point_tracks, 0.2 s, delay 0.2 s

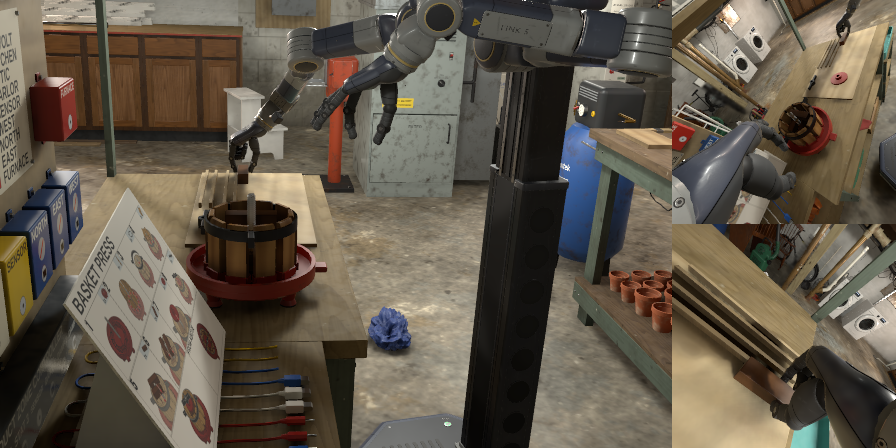R -271 -162 2147, -7 94 34, -98 -1 -18, 15, tips 15 25 124, 15 66 126, 7 44 70, -10 40 63, -21 39 56. L 55 -147 1217, -3 94 34, 86 19 -47, 66, tips 15 -31 124, 21 -81 125, 4 -145 110, -15 -129 111, -32 -113 97. Base. Camera 621, 4 -94 -34
0: (242.8, 126.4, 2.106)
1: (247.7, 167.2, 2.150)
2: (235.5, 167.0, 2.144)
3: (0.015, 0.025, 0.124)
4: (0.015, 0.066, 0.126)
5: (0.007, 0.044, 0.070)
6: (-0.010, 0.040, 0.063)
7: (-0.021, 0.039, 0.056)
10: (371.5, 59.7, 1.176)
11: (391.8, 137.4, 1.197)
12: (345.3, 130.2, 1.237)
13: (0.015, -0.031, 0.124)
14: (0.021, -0.081, 0.125)
15: (0.004, -0.145, 0.110)
16: (-0.015, -0.129, 0.111)
17: (-0.032, -0.113, 0.097)
base: (0.000, 0.000, 0.000)

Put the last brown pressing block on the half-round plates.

0: (242.8, 119.2, 2.098)
1: (245.2, 160.2, 2.141)
2: (238.2, 160.1, 2.137)
3: (0.016, 0.037, 0.121)
4: (0.017, 0.051, 0.121)
5: (0.007, 0.044, 0.065)
6: (-0.010, 0.040, 0.058)
7: (-0.021, 0.039, 0.054)
10: (371.6, 59.6, 1.176)
11: (391.7, 137.3, 1.197)
12: (345.5, 130.0, 1.237)
13: (0.014, -0.032, 0.125)
14: (0.021, -0.080, 0.125)
